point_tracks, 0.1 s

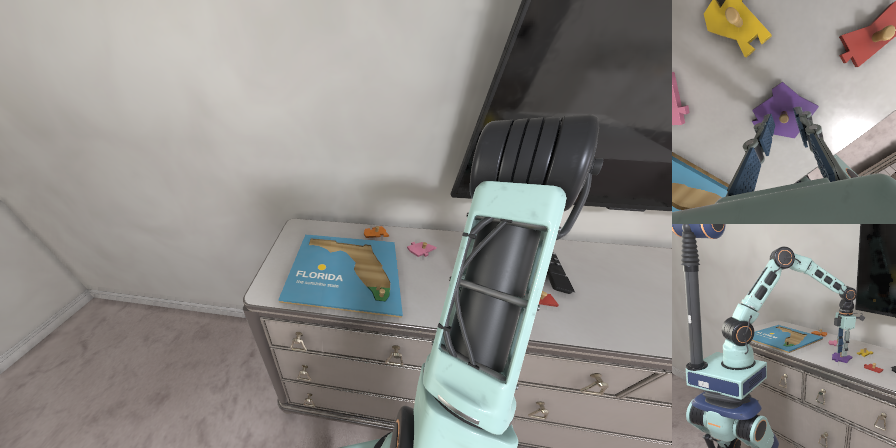R 426 167 670, 0 82 57, 78 36 -52, 36. Base. Camera 563, 0 -82 -57
0: (493.5, 248.4, 0.603)
1: (467.2, 274.4, 0.685)
2: (488.0, 283.6, 0.656)
base: (0.000, 0.000, 0.000)

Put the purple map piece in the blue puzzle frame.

0: (493.5, 248.4, 0.603)
1: (473.6, 277.3, 0.676)
2: (481.2, 280.6, 0.665)
